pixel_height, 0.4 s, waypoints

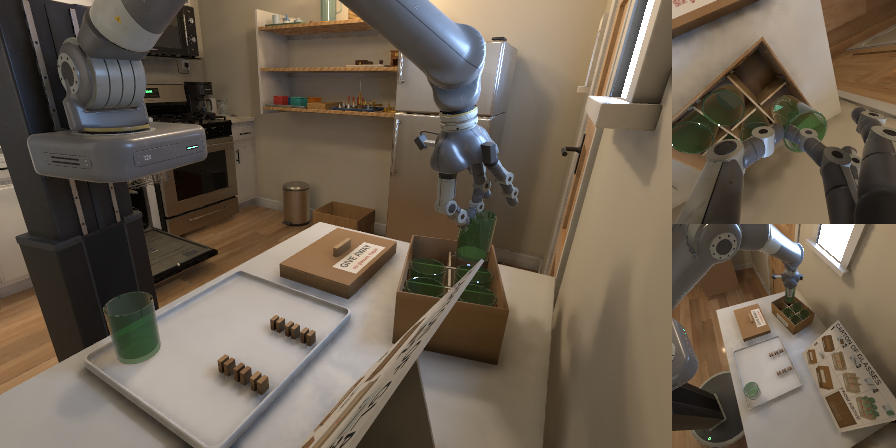R 253 232 652, 26 96 14, 81 -29 51, 0, tips 0 -12 175, 30 95 176, 0 8 177, -30 96 176. Base. Camera 421, 1 36 93, 100 -1 0

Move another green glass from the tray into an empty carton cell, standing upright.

R461240132500499500500t500519491i500500500m500472484r500500500 B500500500
